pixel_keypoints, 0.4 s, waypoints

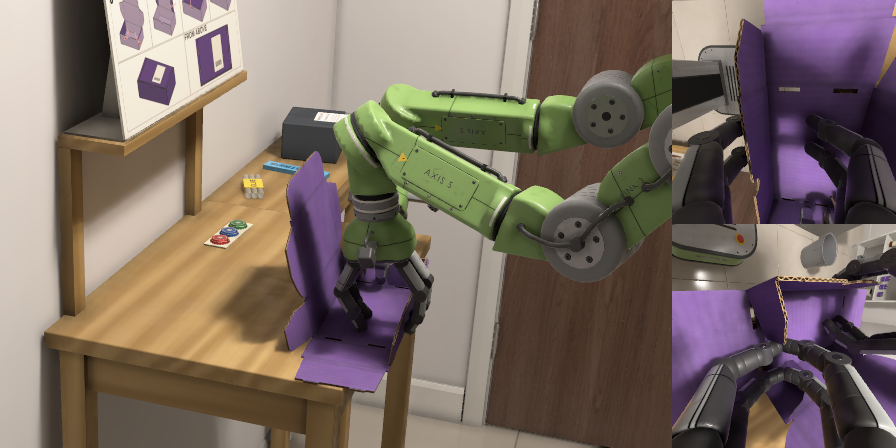R 48 71 1623, -21 94 -28, -17 -31 -93, 0, tips 18 -6 144, 18 4 143, -18 4 143, -18 -5 143. L 69 124 1499, 11 92 37, -96 0 28, 48, tips 19 31 146, 18 -33 147, -18 -33 147, -18 33 147. Base. Camera 1498, 6 -93 -36

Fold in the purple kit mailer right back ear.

R559411489541529492540524491t500512495i500483492m500483493r500517493 L541527502523648503580649501t499514502i500502500m500501500r500501500 B500500500
